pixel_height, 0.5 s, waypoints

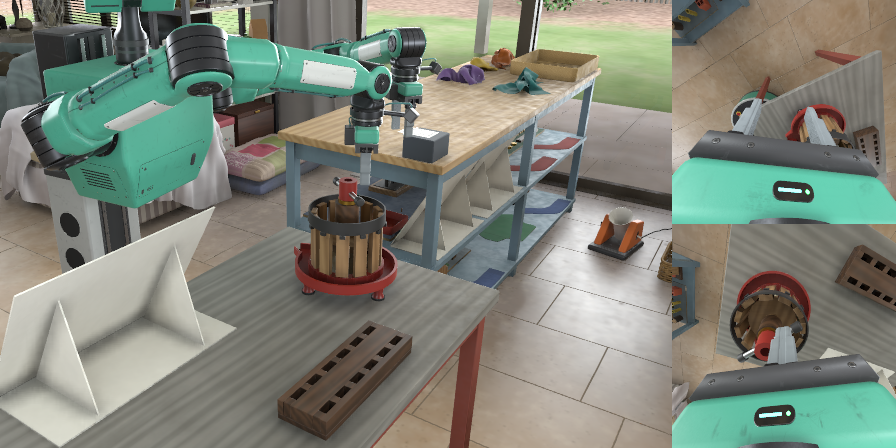R 69 489 1324, 0 100 -1, -2 -1 -100, 0. L 172 461 1613, 0 100 -1, 33 -1 -94, 64. Base. Camera 768, 1 41 91, 100 -2 0

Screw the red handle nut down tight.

R349173278500500500558 L401127308500500500500 B500500500
